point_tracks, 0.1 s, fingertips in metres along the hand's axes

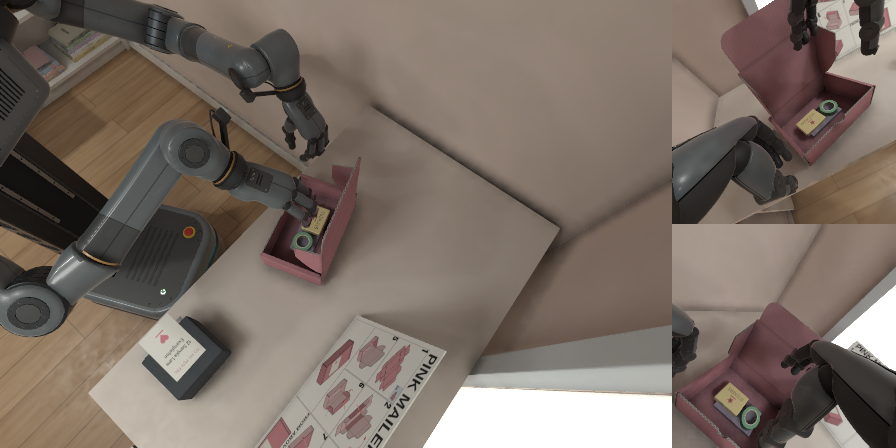R -97 -43 742, 9 34 94, 97 20 -17, 89, tips 17 -7 123, 28 99 125, 6 100 125, -17 97 122. L -85 -173 887, -24 40 89, -80 -60 5, 21, tips 17 -28 124, 25 -65 125, 6 -65 125, -14 -66 121. Base. Camera 878, 1 -38 -92
0: (269.1, 172.2, 0.629)
1: (258.4, 195.7, 0.751)
2: (311.7, 206.4, 0.733)
3 thumb: (0.017, -0.007, 0.123)
4 index: (0.028, 0.099, 0.125)
5 middle: (0.006, 0.100, 0.125)
6 ring: (-0.017, 0.097, 0.122)
10: (307.4, 114.7, 0.781)
11: (291.3, 143.1, 0.888)
12: (305.2, 153.4, 0.886)
13 thumb: (0.017, -0.028, 0.124)
14 index: (0.025, -0.065, 0.125)
15 middle: (0.006, -0.065, 0.125)
16 ring: (-0.014, -0.066, 0.121)
base: (0.000, 0.000, 0.000)

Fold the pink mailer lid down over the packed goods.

0: (261.7, 156.4, 0.582)
1: (253.5, 182.9, 0.706)
2: (312.8, 192.1, 0.683)
3 thumb: (0.017, -0.010, 0.123)
4 index: (0.028, 0.102, 0.125)
5 middle: (0.006, 0.103, 0.124)
6 ring: (-0.018, 0.103, 0.121)
10: (307.3, 114.5, 0.781)
11: (291.3, 143.0, 0.888)
12: (305.2, 153.2, 0.886)
13 thumb: (0.017, -0.027, 0.123)
14 index: (0.026, -0.065, 0.125)
15 middle: (0.006, -0.066, 0.125)
